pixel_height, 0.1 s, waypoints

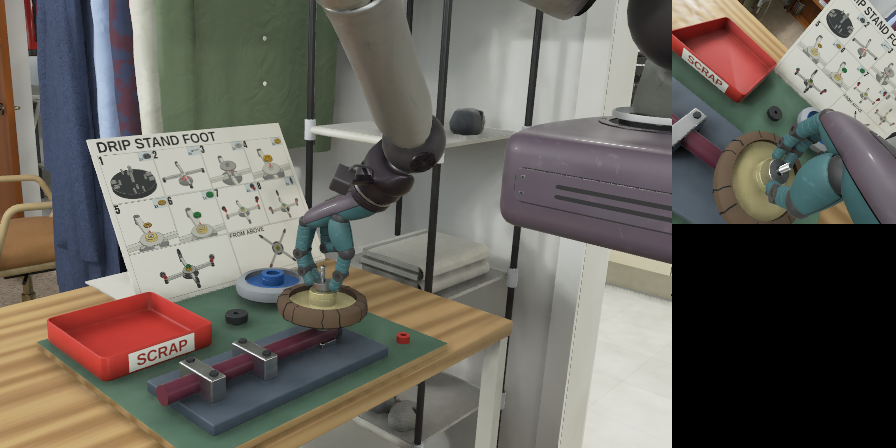R -8 323 893, -4 100 3, -78 -5 62, 22, tips 15 27 124, 23 64 125, 6 64 125, -10 40 60, -21 41 54. Camera 447, 1 26 96, 100 -3 0

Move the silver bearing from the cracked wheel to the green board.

R322271134500501499486t500513497i499493498m501494497r500501497l500501497
